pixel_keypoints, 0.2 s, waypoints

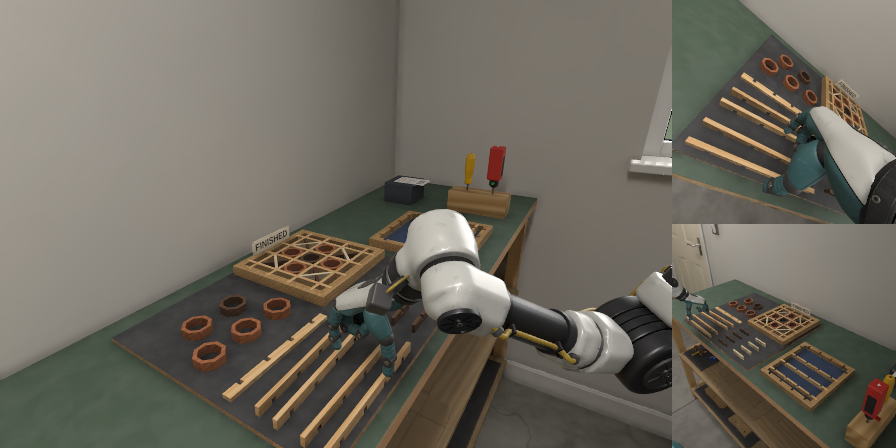R 35 190 581, 2 93 37, -77 -22 59, 53, tips 15 -1 124, 15 90 125, 6 43 75, -10 40 66, -21 39 60. Base. Camera 469, -2 -93 -36

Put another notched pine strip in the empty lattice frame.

R497578551513692556485668539t500511492i500489484m500500500r500499500l499500500 B500499500
